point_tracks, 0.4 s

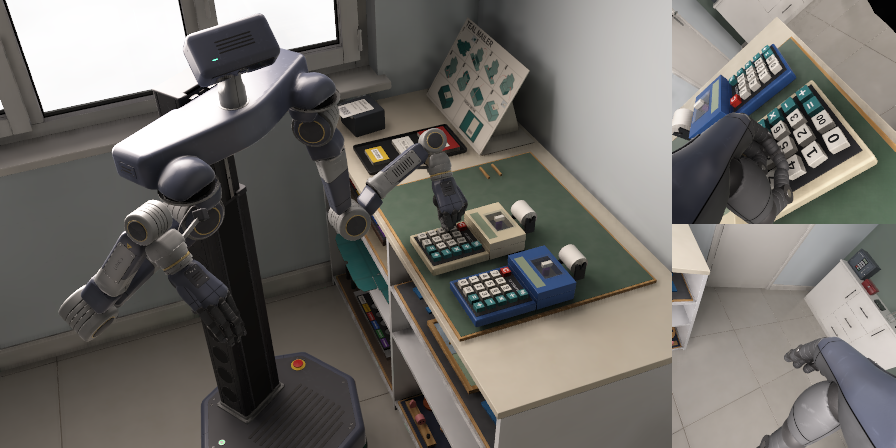R -230 187 1539, 8 78 62, 80 32 -50, 96, tips 15 -12 123, 21 106 124, 4 106 125, -13 107 122, -28 104 102. L 293 12 2131, 7 78 62, -33 -57 75, 0, tips 15 -41 106, 19 -50 107, 7 -46 60, -10 -44 54, -22 -43 49. Base. Camera 1406, -7 -78 -62
0: (205.7, 273.5, 1.465)
1: (195.3, 308.1, 1.569)
2: (238.6, 330.9, 1.510)
3: (0.015, -0.012, 0.123)
4: (0.021, 0.106, 0.124)
5: (0.004, 0.106, 0.125)
6: (-0.013, 0.107, 0.122)
7: (-0.028, 0.104, 0.102)
10: (444.4, 191.5, 2.056)
11: (442.2, 225.2, 2.138)
12: (445.4, 229.5, 2.123)
13: (0.015, -0.041, 0.106)
14: (0.019, -0.050, 0.107)
15: (0.007, -0.046, 0.060)
16: (-0.010, -0.044, 0.054)
17: (-0.022, -0.043, 0.049)
base: (0.000, 0.000, 0.000)

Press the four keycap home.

0: (205.4, 273.8, 1.465)
1: (195.0, 308.4, 1.569)
2: (238.3, 331.3, 1.510)
10: (442.6, 198.9, 2.070)
11: (440.4, 232.2, 2.152)
12: (443.6, 236.5, 2.137)
13: (0.018, -0.044, 0.103)
14: (0.021, -0.048, 0.105)
15: (0.007, -0.044, 0.066)
16: (-0.010, -0.042, 0.059)
17: (-0.021, -0.041, 0.054)
